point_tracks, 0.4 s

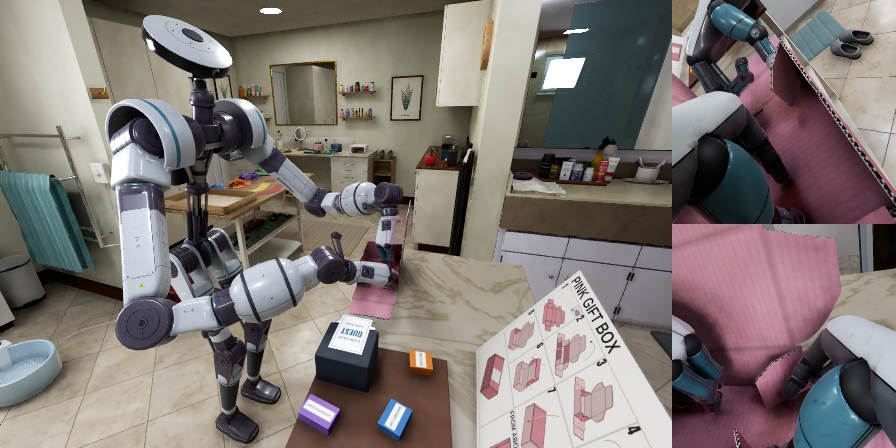R 140 183 997, 23 37 90, 96 8 -28, 34, tips 21 20 153, 21 96 155, 9 54 93. L 197 139 1116, 22 87 43, 25 -48 84, 15, tips 22 -33 153, 23 -82 155, 9 -54 93. Base. Camera 585, -3 -93 -38
0: (372.9, 269.6, 0.889)
1: (369.0, 276.8, 1.005)
2: (385.2, 278.9, 0.990)
3: (0.021, 0.020, 0.153)
4: (0.021, 0.096, 0.155)
5: (0.009, 0.054, 0.093)
10: (382.7, 232.7, 1.065)
11: (388.1, 257.7, 1.131)
12: (387.2, 263.1, 1.102)
13: (0.022, -0.033, 0.153)
14: (0.023, -0.082, 0.155)
15: (0.009, -0.054, 0.093)
base: (0.000, 0.000, 0.000)

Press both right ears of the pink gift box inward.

0: (375.9, 262.1, 0.928)
1: (371.5, 271.1, 1.042)
2: (387.6, 273.2, 1.026)
3: (0.022, 0.020, 0.153)
10: (382.7, 237.8, 1.069)
11: (388.1, 260.8, 1.143)
12: (386.8, 268.7, 1.103)
14: (0.020, -0.109, 0.157)
